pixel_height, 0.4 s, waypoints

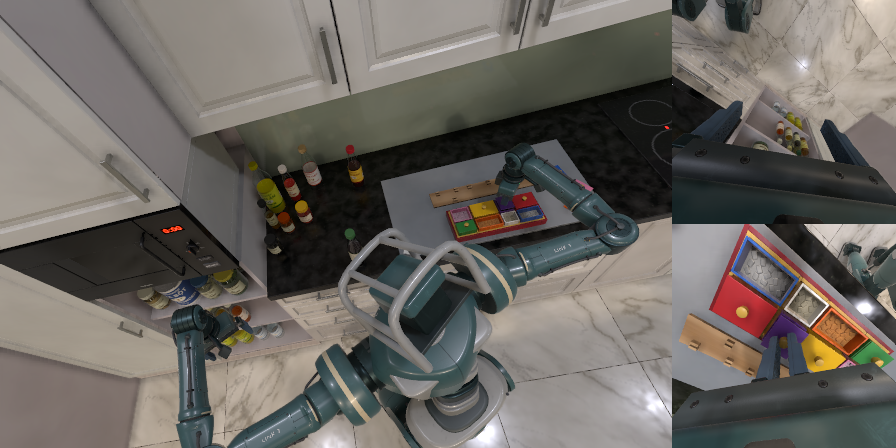R 357 1035 704, 0 100 0, -55 -1 -83, 12. L -498 914 251, 0 100 0, -83 0 -56, 110. Base. Camera 1118, -18 82 54, 98 21 0

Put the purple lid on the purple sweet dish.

R504200074500500500488 B500500500
